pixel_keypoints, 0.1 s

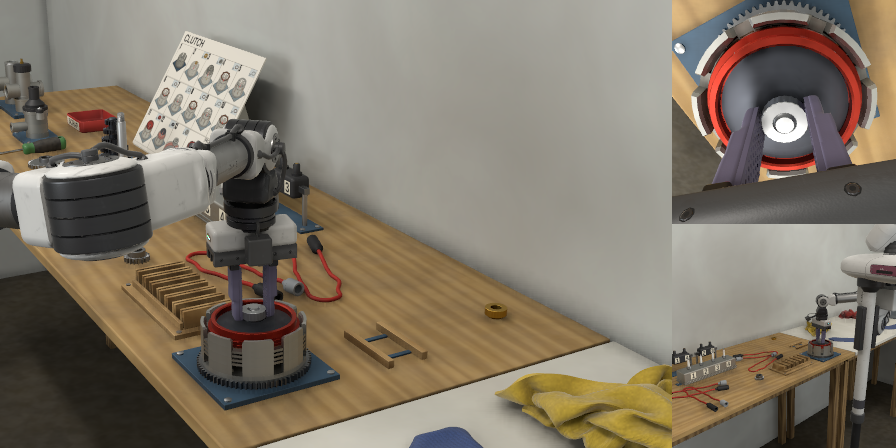R -111 112 1378, -1 94 33, 95 -10 31, 32. Base. Camera 648, 1 -94 -33

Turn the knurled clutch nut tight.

R415497500387629497446618503 B500500500
